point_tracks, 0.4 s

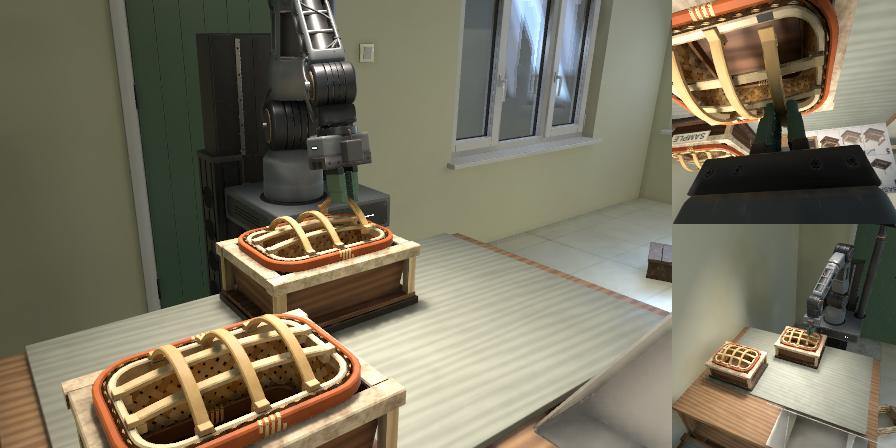R 14 -49 932, 11 98 15, 82 -18 54, 11. Base. Camera 455, 0 -95 -32
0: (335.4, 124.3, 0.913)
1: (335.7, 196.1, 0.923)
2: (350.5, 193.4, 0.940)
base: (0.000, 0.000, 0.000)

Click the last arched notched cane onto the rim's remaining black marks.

0: (333.3, 128.4, 0.916)
1: (336.7, 199.3, 0.930)
2: (346.3, 197.4, 0.941)
